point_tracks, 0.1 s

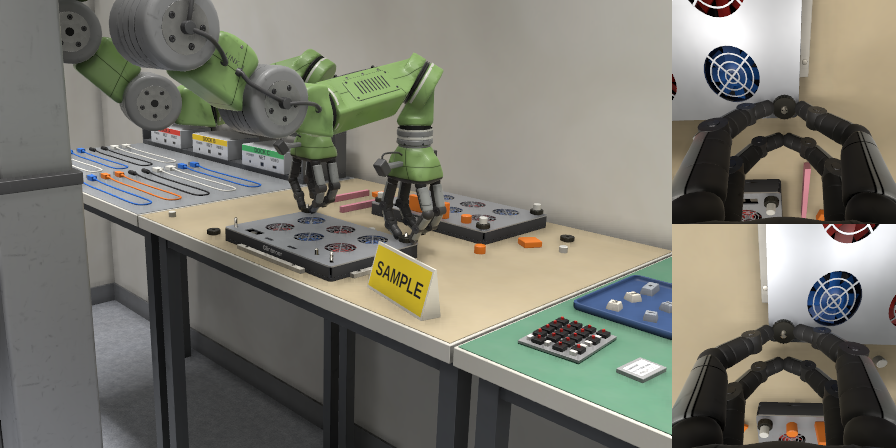R 132 12 1261, 1 96 28, -70 -19 69, 19, tips 18 -17 147, 18 18 147, -18 5 142, -18 -7 142. L -42 -41 1456, 1 96 28, -62 -22 76, 19, tips 18 17 146, 18 -18 146, -18 -6 142, -18 6 142. Base. Camera 382, 1 -97 -26
0: (413.3, 161.2, 1.228)
1: (420.6, 232.1, 1.248)
2: (403.1, 227.6, 1.275)
3: (0.018, -0.017, 0.147)
4: (0.018, 0.018, 0.147)
5: (-0.018, 0.005, 0.142)
6: (-0.018, -0.007, 0.142)
10: (312.7, 142.4, 1.422)
11: (307.9, 200.4, 1.470)
12: (319.7, 204.2, 1.441)
13: (0.018, 0.017, 0.146)
14: (0.018, -0.018, 0.146)
15: (-0.018, -0.006, 0.142)
16: (-0.018, 0.006, 0.142)
base: (0.000, 0.000, 0.000)

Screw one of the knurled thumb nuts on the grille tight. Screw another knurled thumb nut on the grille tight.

0: (416.1, 162.3, 1.222)
1: (417.6, 233.4, 1.243)
2: (412.5, 229.7, 1.265)
3: (0.019, -0.002, 0.141)
4: (0.018, -0.004, 0.138)
5: (-0.018, -0.002, 0.139)
6: (-0.018, 0.000, 0.139)
10: (314.0, 142.8, 1.415)
11: (314.6, 201.7, 1.459)
12: (316.2, 204.6, 1.436)
13: (0.018, 0.003, 0.141)
14: (0.018, 0.002, 0.139)
15: (-0.018, 0.002, 0.139)
16: (-0.018, -0.001, 0.139)
